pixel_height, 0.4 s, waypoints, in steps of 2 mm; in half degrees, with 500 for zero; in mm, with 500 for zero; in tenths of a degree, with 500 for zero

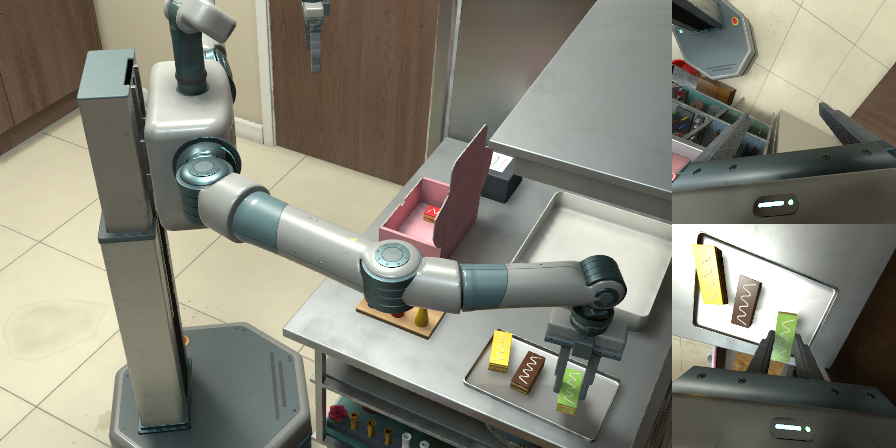R 434 1141 961, 0 100 -1, 93 0 -36, 34. L -59 1003 2010, 0 100 0, -13 0 99, 128. Base. Camera 2040, 0 62 78, 100 0 0

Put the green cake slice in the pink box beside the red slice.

R575365478500500500499 L312055518 B500500500
